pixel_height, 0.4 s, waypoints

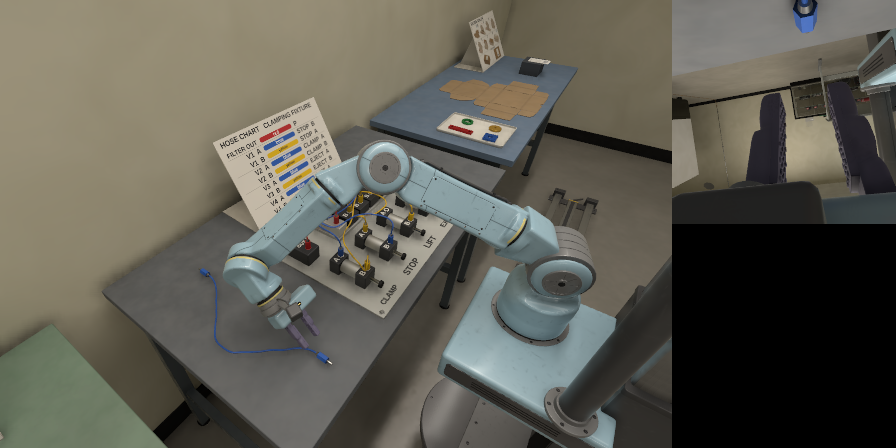R -72 673 426, 56 71 -41, 60 -1 80, 25. Base. Camera 747, -1 64 76, 100 1 0

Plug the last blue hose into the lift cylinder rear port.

R316356016484502480500 B500500500
